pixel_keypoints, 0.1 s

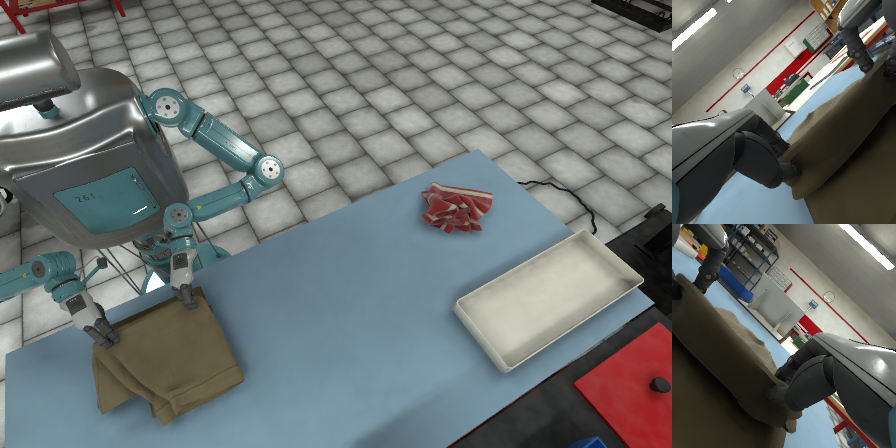R -540 280 882, 30 81 50, 54 29 -79, 5, tips 17 29 125, 22 49 125, 6 49 127. L -369 204 933, 14 88 46, -24 -42 88, 5, tips 17 -29 125, 22 -49 125, 7 -49 126. Base. Camera 956, -2 -59 -81

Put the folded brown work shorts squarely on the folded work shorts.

R248615524279663519280669526t502533487i496480490m499488493 L341557523356611518356617525t502467487i497521490m498511493 B500500500
